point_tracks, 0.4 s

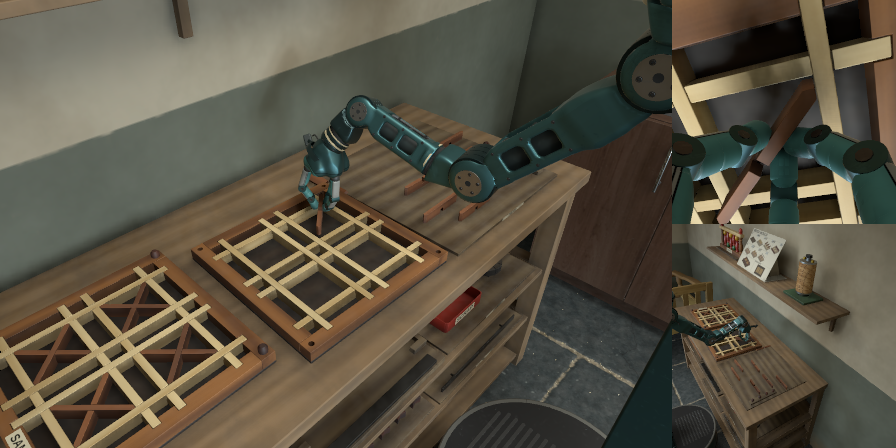R -28 -47 1203, -7 80 59, 100 6 3, 6, tips 0 -18 153, 7 4 152, -7 4 151. Base. Camera 745, 0 -80 -60
0: (326.1, 156.8, 1.132)
1: (317.2, 202.3, 1.203)
2: (328.7, 203.0, 1.204)
3: (0.000, -0.018, 0.153)
4: (0.007, 0.004, 0.152)
5: (-0.007, 0.004, 0.151)
base: (0.000, 0.000, 0.000)

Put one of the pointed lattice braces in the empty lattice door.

0: (326.7, 158.1, 1.133)
1: (319.0, 203.3, 1.205)
2: (327.6, 203.9, 1.205)
3: (0.000, -0.012, 0.151)
4: (0.002, 0.002, 0.149)
5: (-0.001, 0.000, 0.148)
